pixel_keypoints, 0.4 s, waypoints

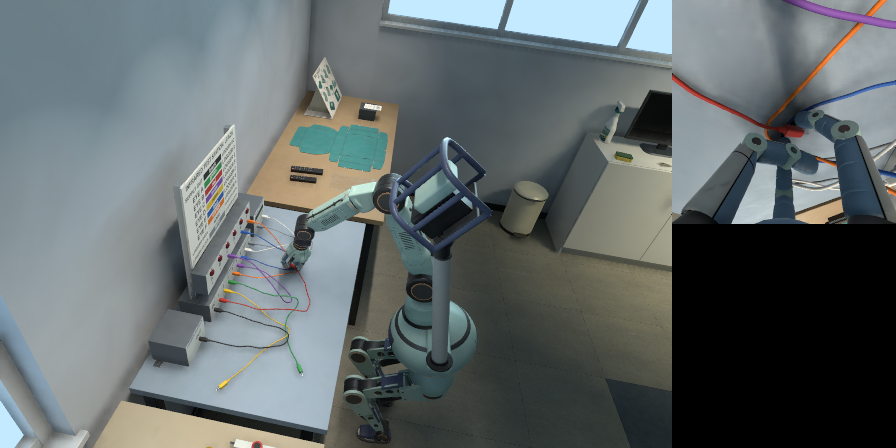R -165 172 1752, -23 63 74, -53 -72 45, 33, tips 0 27 108, 20 12 147, -20 12 147. Base. Camera 1236, 10 -79 -61

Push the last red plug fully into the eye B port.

R463536500460568502456557499t500500500i493496500m507496500 B500500500
